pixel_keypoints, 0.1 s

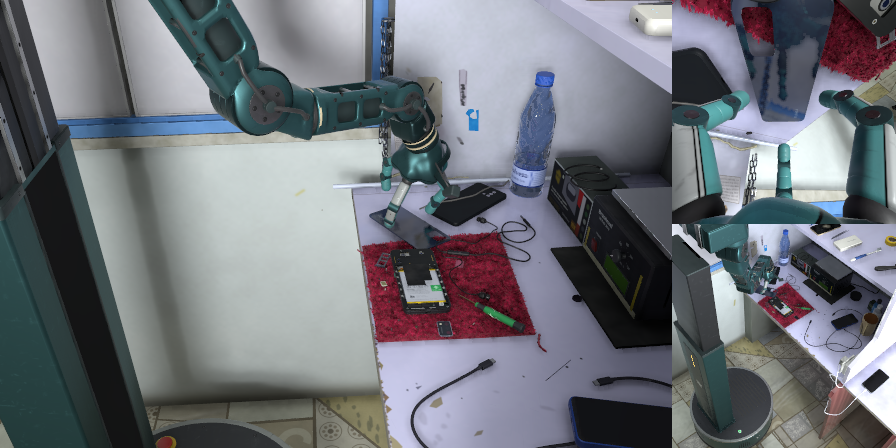R 126 -38 1136, -18 66 73, -98 -12 -14, 91, tips 0 -54 152, 47 27 152, -46 27 152. Camera 628, -2 -84 -54

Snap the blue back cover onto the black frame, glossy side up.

R583411507594484508536472507t500500500i500500500m500501500
